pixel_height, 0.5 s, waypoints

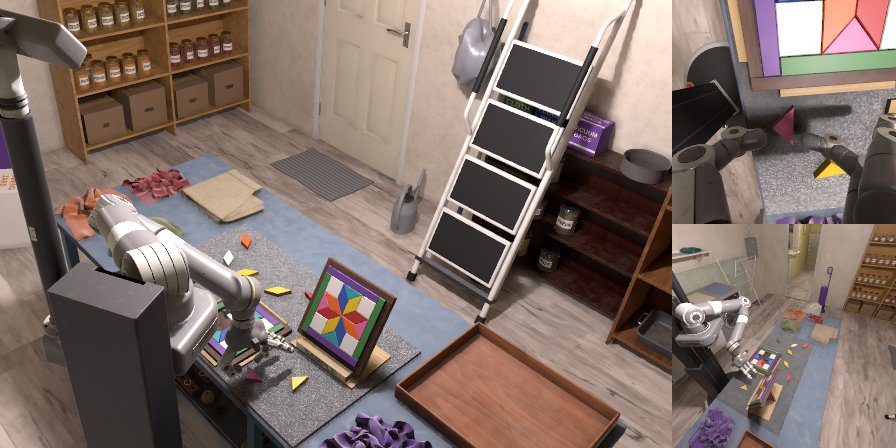R -164 1374 1266, 5 100 3, 79 -6 61, 41, tips 0 -33 158, 30 122 160, 0 31 160, -30 125 157. Base. Camera 1435, 3 57 82, 100 -6 0

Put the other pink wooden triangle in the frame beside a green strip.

R249372038500492500499t500500500i500503497m500501499r500500500
